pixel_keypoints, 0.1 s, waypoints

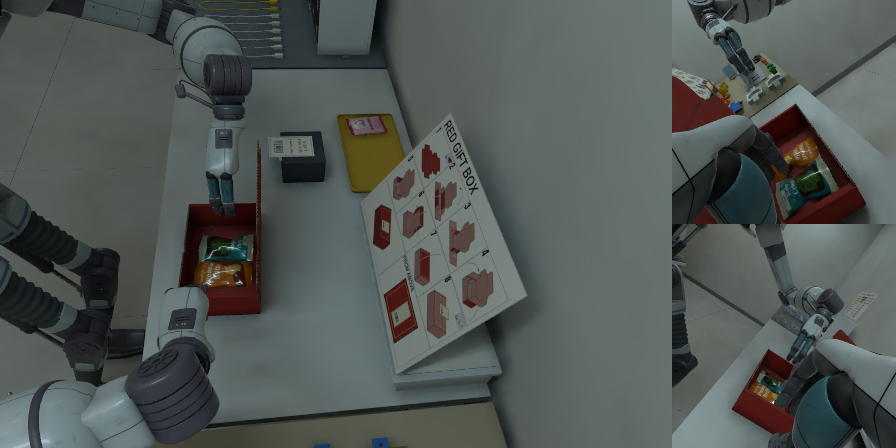R -236 176 812, -11 40 91, -6 -91 40, 32, tips 21 32 153, 30 84 154, 6 84 154. L -246 -69 1098, -8 63 77, -9 -78 62, 69, tips 21 -13 153, 30 -103 155, 6 -103 155. Base. Camera 953, 8 -63 -77

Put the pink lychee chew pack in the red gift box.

R343633502354687500357634502t500500500i500499500 L387340555392380551390423550t500500500i499500500m500500500 B501500500
